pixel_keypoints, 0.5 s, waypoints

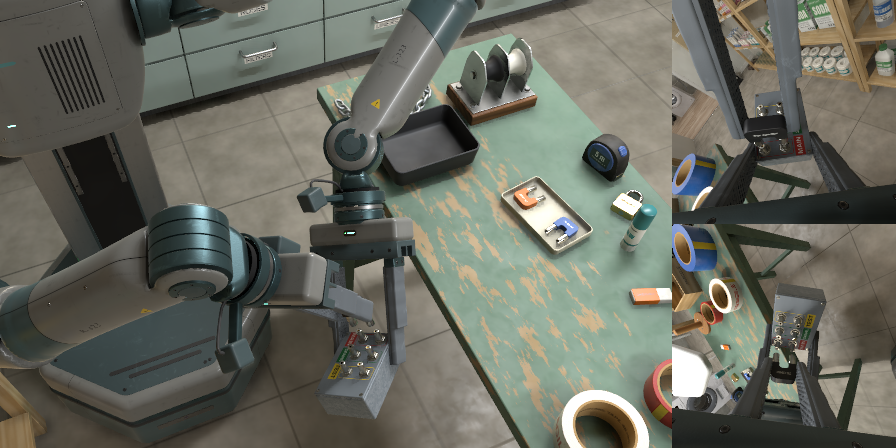R 14 102 797, 55 30 78, -82 6 56, 34. L 42 162 846, 7 100 -2, -83 7 56, 70. Camera 905, 0 -60 -80

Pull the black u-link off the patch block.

R415547473490588486476593462 L531524519517665512572660529
